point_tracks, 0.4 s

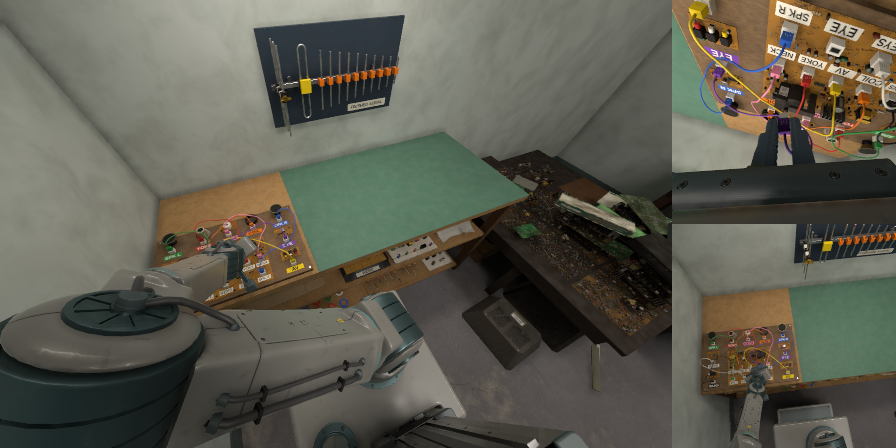R -290 84 698, -19 -1 98, -77 62 -14, 13. Base. Camera 745, 0 -62 -78
0: (232.0, 255.7, 0.580)
1: (246.4, 246.5, 0.701)
2: (237.6, 253.2, 0.696)
base: (0.000, 0.000, 0.000)

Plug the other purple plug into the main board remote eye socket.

0: (228.4, 279.5, 0.589)
1: (240.9, 269.2, 0.708)
2: (234.5, 271.8, 0.703)
